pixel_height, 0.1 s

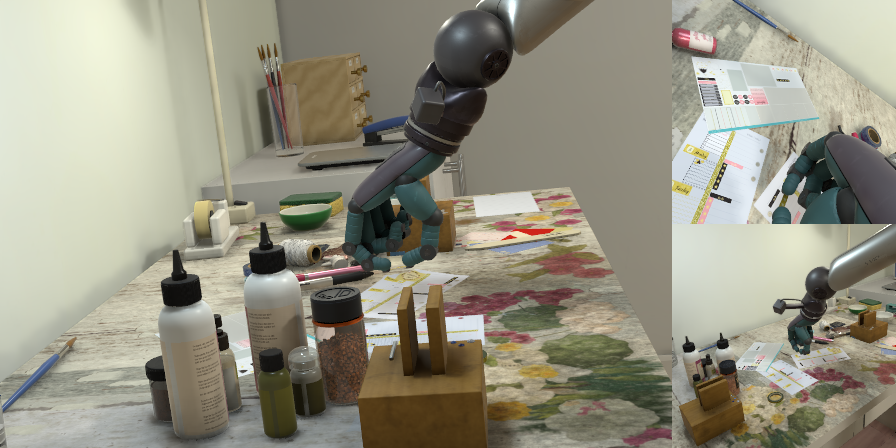R 37 251 984, 9 100 -3, -94 10 33, 4, tips 18 33 106, 18 61 108, 6 44 74, -10 40 66, -21 39 59. Camera 300, -2 19 98, 99 12 0

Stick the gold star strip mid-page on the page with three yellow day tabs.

R400298036500485500501t500500500m500500500r500500500l500500500
